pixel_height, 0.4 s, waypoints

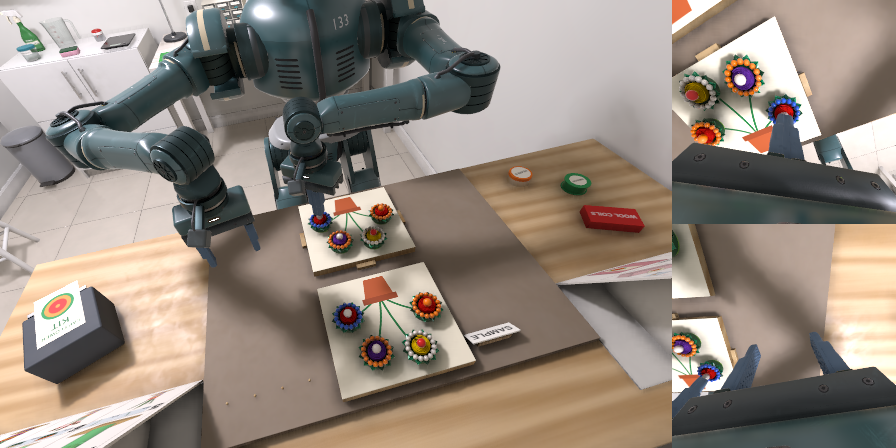R -224 442 353, 0 100 0, -92 0 -40, 70. L -79 479 487, 0 100 0, -91 0 41, 0. Base. Camera 568, -6 74 67, 100 9 0

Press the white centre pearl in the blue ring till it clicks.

R233250126 L319212077500500501500 B500500500
